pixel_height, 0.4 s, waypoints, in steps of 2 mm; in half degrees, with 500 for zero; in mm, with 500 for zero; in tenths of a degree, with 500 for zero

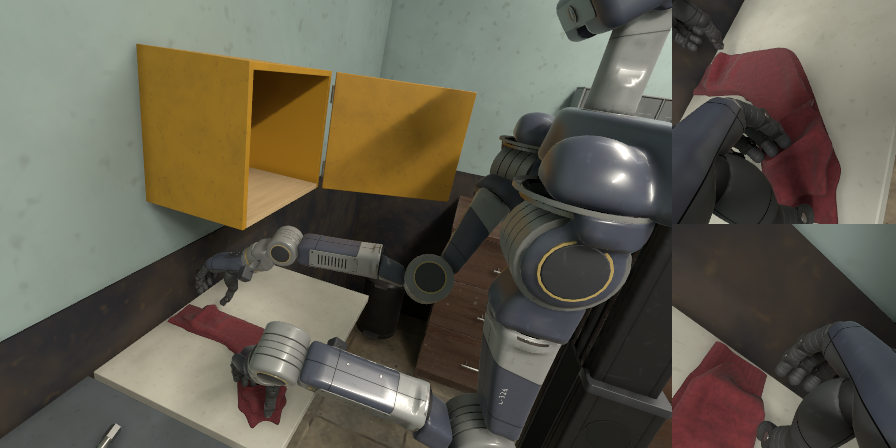R -221 528 749, -26 96 8, -92 -27 29, 44, tips 15 17 124, 21 76 125, 4 76 125, -13 77 121, -27 79 109. L -57 564 511, -1 100 3, 39 3 -92, 56, tips 15 -11 125, 21 -82 126, 4 -82 126, -13 -83 122, -28 -85 109. Base. Camera 1428, 5 38 92, 99 -14 0

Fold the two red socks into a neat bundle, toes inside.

R243276454503489514501t500499500i500500500m500500500r500500500l500500500 L262396427501500500500t500500500i500499500m500500500r500501500l500500500 B500500500
